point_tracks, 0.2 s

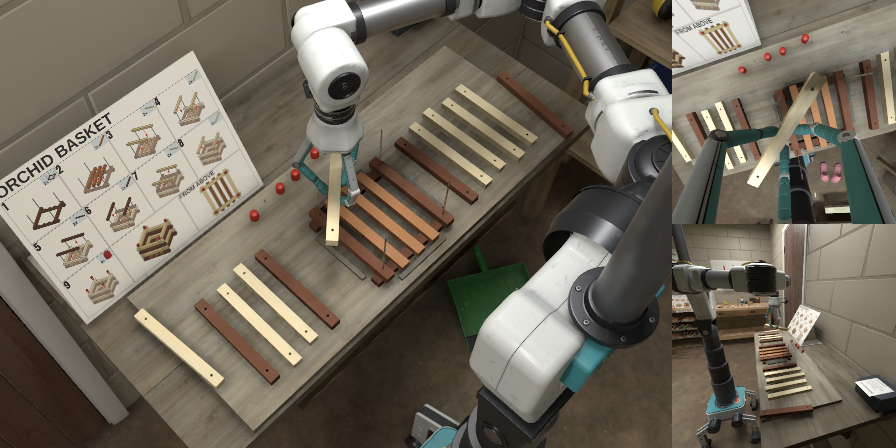R 0 -57 1295, 1 53 85, 100 3 -3, 26, tips 0 -16 199, 18 11 199, -17 11 199. Base. Camera 1264, -1 -52 -85
0: (334.4, 144.4, 1.193)
1: (321.4, 188.2, 1.296)
2: (348.9, 188.9, 1.294)
3: (0.000, -0.016, 0.199)
4: (0.018, 0.011, 0.199)
5: (-0.017, 0.011, 0.199)
base: (0.000, 0.000, 0.000)

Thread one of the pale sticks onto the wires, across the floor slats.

0: (344.6, 127.2, 1.210)
1: (336.3, 169.2, 1.316)
2: (353.3, 174.7, 1.309)
3: (0.000, -0.001, 0.194)
4: (0.012, -0.002, 0.196)
5: (-0.012, -0.002, 0.196)
